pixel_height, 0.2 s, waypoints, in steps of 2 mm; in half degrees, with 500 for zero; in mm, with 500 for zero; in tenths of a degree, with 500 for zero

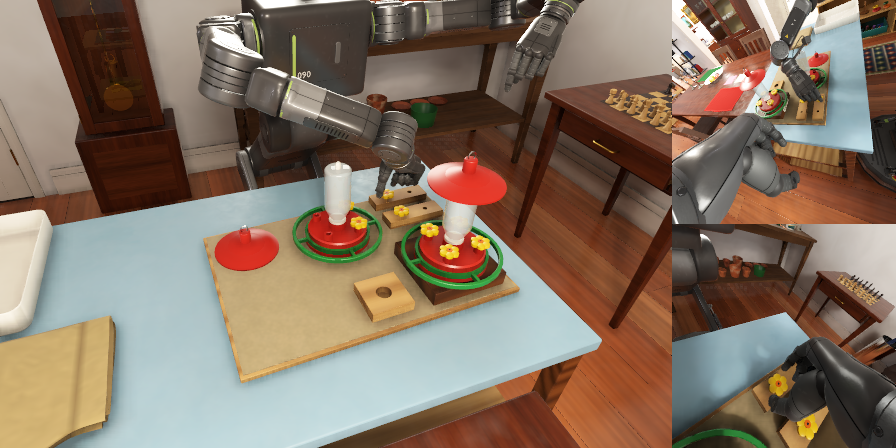R 120 547 846, -20 97 16, 62 0 79, 25, tips 15 19 124, 15 75 125, 6 43 75, -10 40 66, -21 39 59. L 394 353 977, -15 98 10, 55 0 83, 26, tips 15 -18 124, 15 -76 126, 6 -44 74, -10 -40 66, -21 -39 59. Base. Camera 1405, 1 61 79, 100 -1 0

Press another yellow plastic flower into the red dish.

R386190423500501500501t500500500m500500500r500500499l500499499 L512080526500500500501t500500500i500500500m500500500r500500500l500500500 B500500500
